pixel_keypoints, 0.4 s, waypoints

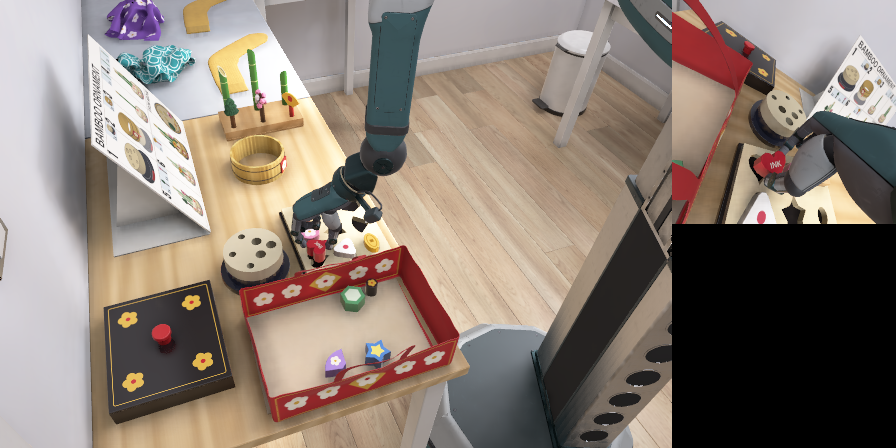R -39 35 984, -1 72 69, -99 -8 7, 20, tips 15 22 125, 15 69 126, 7 45 64. Base. Camera 780, 0 -70 -71

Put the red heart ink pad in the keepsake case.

R478456502486528503473527502t500506499i500494499m500499504 B500500500
